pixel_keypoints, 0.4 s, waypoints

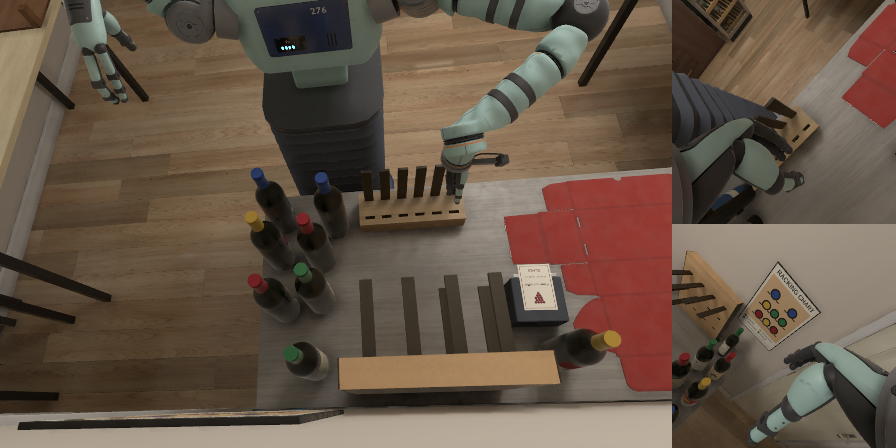R -317 -231 636, 12 39 91, 2 92 -39, 81, tips 13 -10 103, 18 89 104, 3 90 105. L 274 -67 967, 11 83 54, -3 55 -84, 26, tips 12 -20 105, 18 -59 106, 4 -59 105. Base. Camera 1140, -12 -39 -91

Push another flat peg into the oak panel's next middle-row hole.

L630363482625429527621403515t500500500i500499500 B500500500
